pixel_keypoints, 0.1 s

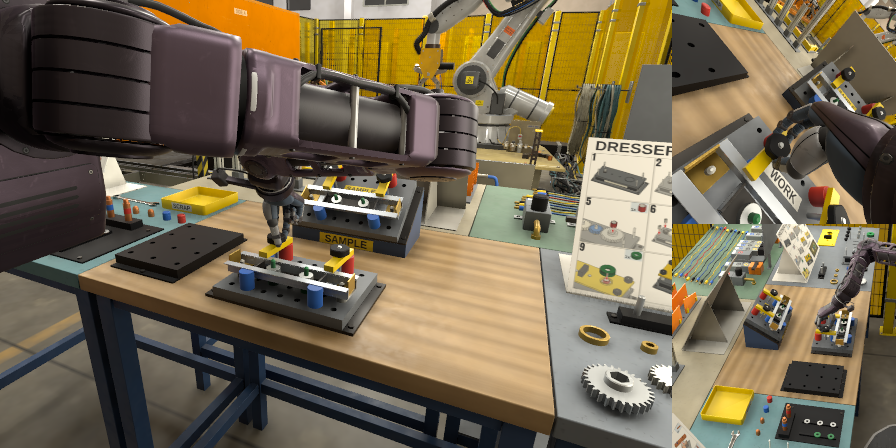R -108 24 756, -3 93 35, 15 -34 93, 23, tips 6 21 103, 24 57 105, 5 56 105, -9 36 47, -19 35 43. Base. Camera 366, 2 -94 -34

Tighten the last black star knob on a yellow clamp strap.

R438423501437521509441513493t502503500i499499500m500499500r500500500l500500500 B500500500
